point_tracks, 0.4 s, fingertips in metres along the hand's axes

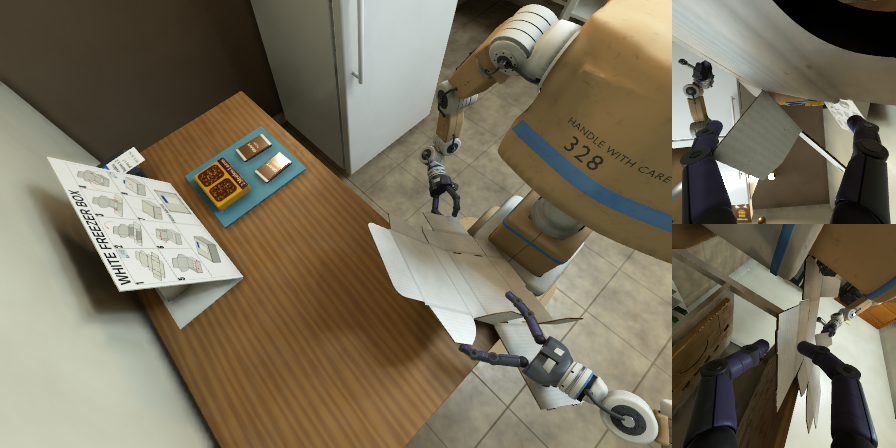R 369 -26 993, 10 90 -41, 41 -42 -81, 32, tips 0 -26 146, 0 24 146. L 324 207 645, -60 -42 69, -75 60 -29, 126, tips 0 81 142, 0 -81 143. Base. Camera 1574, -8 -45 -89
0: (438.7, 183.8, 1.043)
1: (442.1, 218.4, 1.014)
2: (453.5, 211.4, 0.972)
3 thumb: (0.000, -0.026, 0.146)
4 index: (0.000, 0.024, 0.146)
10: (548.3, 361.7, 0.563)
11: (466.0, 344.9, 0.624)
12: (507.5, 297.5, 0.666)
13 thumb: (0.000, 0.081, 0.142)
14 index: (0.000, -0.081, 0.143)
base: (0.000, 0.000, 0.000)

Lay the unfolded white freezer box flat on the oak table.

0: (443.1, 188.8, 1.037)
1: (446.8, 223.5, 1.007)
2: (458.2, 217.3, 0.969)
3 thumb: (0.000, -0.023, 0.146)
4 index: (0.000, 0.023, 0.147)
10: (548.2, 361.8, 0.563)
11: (465.9, 344.9, 0.624)
12: (507.5, 297.6, 0.666)
14 index: (0.000, -0.081, 0.142)
